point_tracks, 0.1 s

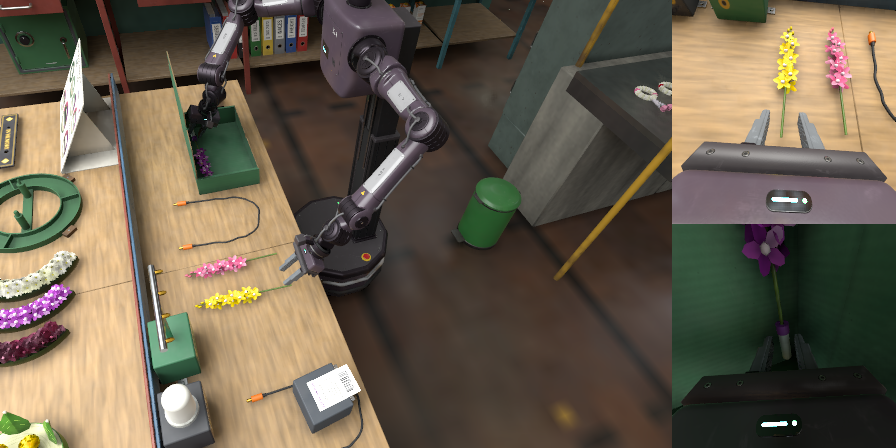R -546 -354 1745, -54 51 67, -80 -7 -60, 30. L -145 147 1313, -71 60 38, -32 -75 58, 40. Base. Camera 1187, 9 -64 -76
0: (204.8, 110.9, 1.664)
1: (200.3, 132.9, 1.760)
2: (187.5, 130.5, 1.730)
10: (313.5, 249.7, 1.268)
11: (282.5, 265.2, 1.331)
12: (287.9, 282.0, 1.296)
base: (0.000, 0.000, 0.000)

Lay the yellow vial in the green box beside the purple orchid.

0: (204.9, 110.5, 1.665)
1: (200.4, 132.6, 1.761)
2: (187.6, 130.1, 1.731)
10: (313.5, 249.1, 1.269)
11: (282.5, 264.7, 1.331)
12: (287.9, 281.4, 1.297)
